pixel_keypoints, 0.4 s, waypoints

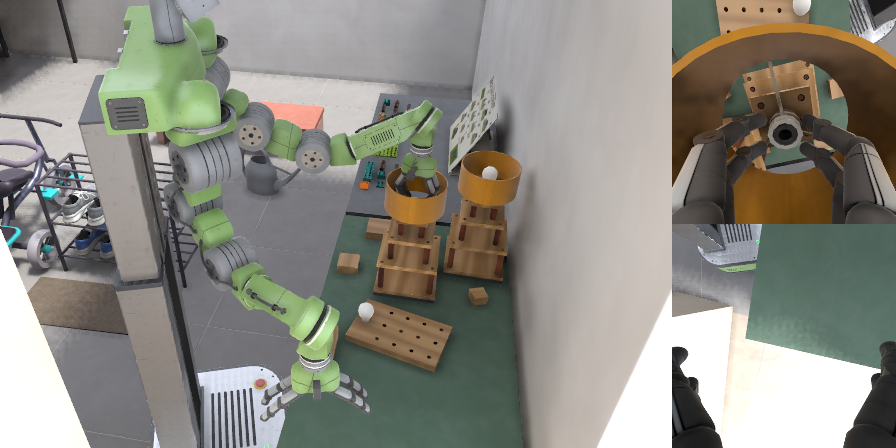R -41 379 1190, -1 81 59, 100 -5 8, 126, tips 19 -101 127, 18 102 129, -18 102 129, -18 -102 129. L 226 -70 1661, -1 81 59, -90 -27 35, 38, tips 19 27 147, 18 -27 146, -18 -27 147, -18 27 146. Base. Camera 1228, 1 -81 -59

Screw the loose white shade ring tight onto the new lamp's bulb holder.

R478717500t500500500i500500500m500500500r500500500 L582408501570459500586466502t500495500i500504500m500504500r500496500 B500500500
